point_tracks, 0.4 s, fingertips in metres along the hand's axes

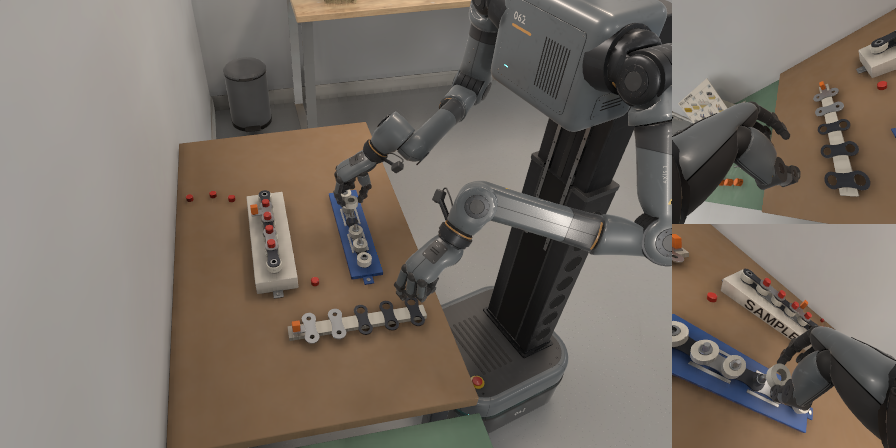R 39 -66 1409, 2 71 70, -100 8 -5, 17, tips 16 24 123, 26 70 125, 6 45 64, -14 43 56. L 166 135 1095, 1 72 69, 82 -41 41, 27, tips 17 -16 123, 26 -76 125, 6 -44 74, -13 -40 66. Base. Camera 1012, -2 -72 -69
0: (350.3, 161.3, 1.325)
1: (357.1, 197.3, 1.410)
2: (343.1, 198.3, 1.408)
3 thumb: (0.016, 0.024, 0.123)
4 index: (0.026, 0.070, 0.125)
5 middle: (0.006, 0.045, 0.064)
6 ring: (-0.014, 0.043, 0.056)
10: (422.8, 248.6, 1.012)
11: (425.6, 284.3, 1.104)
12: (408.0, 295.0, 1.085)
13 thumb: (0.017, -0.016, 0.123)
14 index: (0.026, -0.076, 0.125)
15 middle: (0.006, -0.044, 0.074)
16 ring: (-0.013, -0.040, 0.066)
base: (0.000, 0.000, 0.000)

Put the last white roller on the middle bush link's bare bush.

0: (350.7, 165.9, 1.324)
1: (354.6, 201.9, 1.408)
2: (346.4, 202.5, 1.407)
3 thumb: (0.019, 0.039, 0.120)
4 index: (0.025, 0.056, 0.121)
6 ring: (-0.013, 0.043, 0.056)
10: (422.7, 248.7, 1.012)
11: (425.5, 284.4, 1.104)
12: (407.9, 295.1, 1.085)
14 index: (0.027, -0.076, 0.125)
